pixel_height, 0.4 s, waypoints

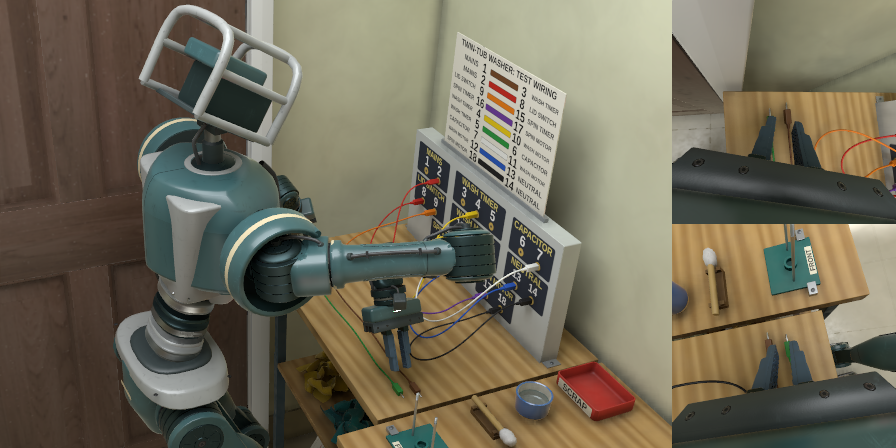R 178 1082 1363, 21 87 -45, -91 -1 -42, 17. L -43 1078 1847, 17 82 54, 96 -27 11, 24. Base. Camera 1149, 2 49 87, 100 -5 0

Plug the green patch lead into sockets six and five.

R396382017500502500500 L295251018497497502500 B500500500
